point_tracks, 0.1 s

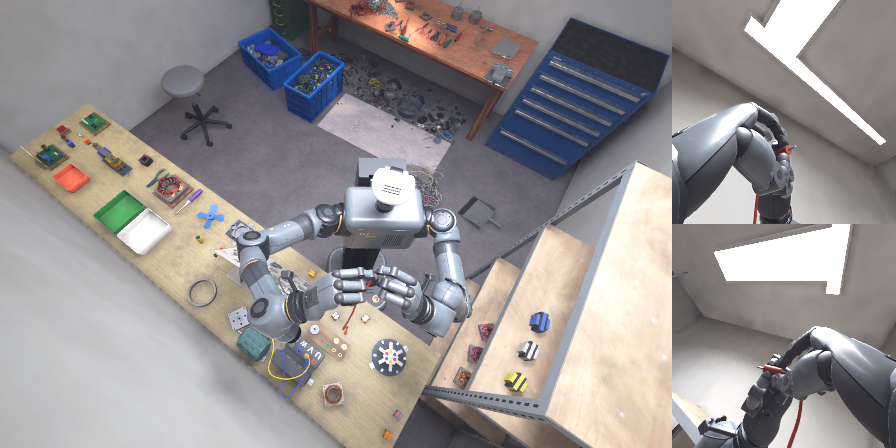R 69 121 620, 97 0 26, 22 -53 -82, 0, tips 24 40 123, 25 62 123, 6 40 64, -13 38 60. L 72 101 628, -92 -39 -1, -13 28 95, 0, tips 17 -34 107, 25 -56 109, 6 -45 64, -14 -43 56. Base. Camera 1517, 2 -43 -90
0: (310.1, 286.5, 0.589)
1: (367.9, 285.4, 0.628)
2: (371.0, 281.6, 0.612)
3: (0.024, 0.040, 0.123)
4: (0.025, 0.062, 0.123)
5: (0.006, 0.040, 0.064)
6: (-0.013, 0.038, 0.060)
10: (424.9, 296.3, 0.629)
11: (369.3, 273.8, 0.638)
12: (371.6, 272.6, 0.618)
13: (0.017, -0.034, 0.107)
14: (0.025, -0.056, 0.109)
15: (0.006, -0.045, 0.064)
16: (-0.014, -0.043, 0.056)
base: (0.000, 0.000, 0.000)

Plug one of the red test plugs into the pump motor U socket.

0: (310.1, 285.9, 0.589)
1: (367.9, 284.8, 0.628)
2: (371.0, 281.0, 0.612)
3: (0.028, 0.060, 0.115)
4: (0.024, 0.047, 0.117)
10: (425.5, 297.5, 0.629)
11: (369.9, 274.9, 0.638)
12: (372.2, 273.7, 0.619)
14: (0.025, -0.056, 0.108)
15: (0.006, -0.045, 0.063)
16: (-0.013, -0.043, 0.057)
